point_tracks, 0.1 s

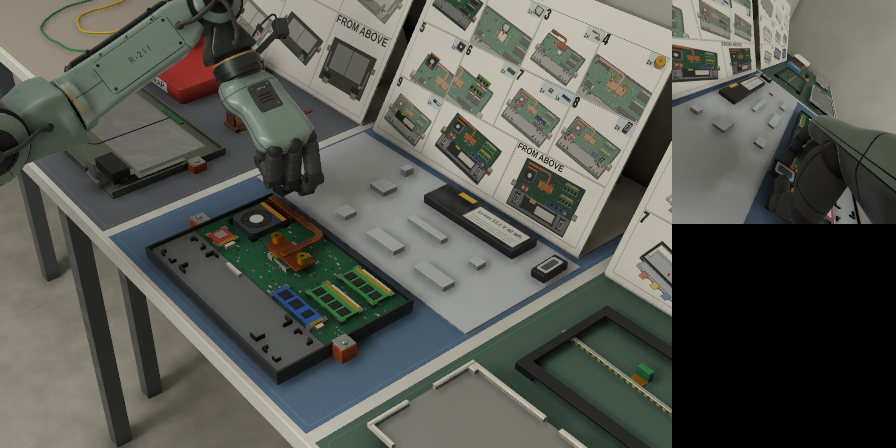R -63 -49 1359, 4 81 59, 60 45 -66, 7, tips 23 37 128, 25 73 130, 8 54 76, -13 51 68. Base. Camera 790, -3 -81 -58
0: (282.3, 109.7, 1.289)
1: (282.6, 182.9, 1.368)
2: (294.0, 191.4, 1.350)
3: (0.023, 0.037, 0.128)
4: (0.025, 0.073, 0.130)
5: (0.008, 0.054, 0.076)
6: (-0.013, 0.051, 0.068)
base: (0.000, 0.000, 0.000)

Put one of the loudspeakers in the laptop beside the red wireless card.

0: (248.5, 123.1, 1.265)
1: (251.3, 198.2, 1.341)
2: (259.5, 204.8, 1.328)
3: (0.023, 0.045, 0.126)
4: (0.026, 0.064, 0.126)
6: (-0.013, 0.052, 0.068)
